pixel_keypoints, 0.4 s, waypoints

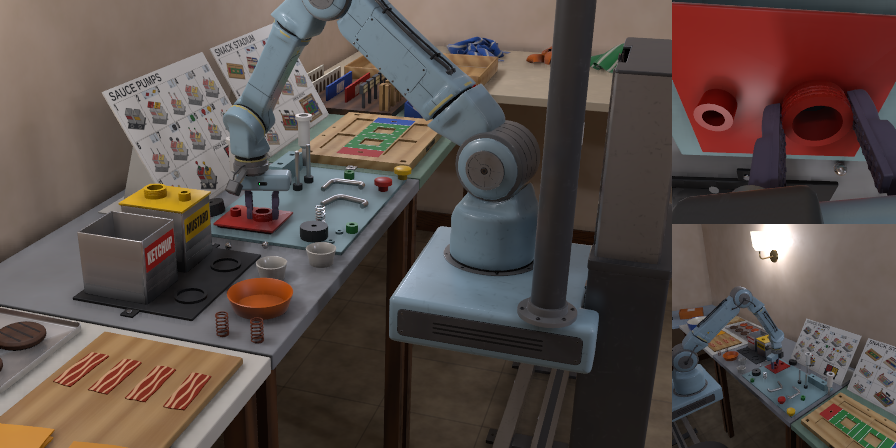R -167 -23 1812, 1 93 38, 100 2 -6, 39. Base. Camera 688, -1 -93 -38

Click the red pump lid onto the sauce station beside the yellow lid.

R413386496411471495421471497 B500500500
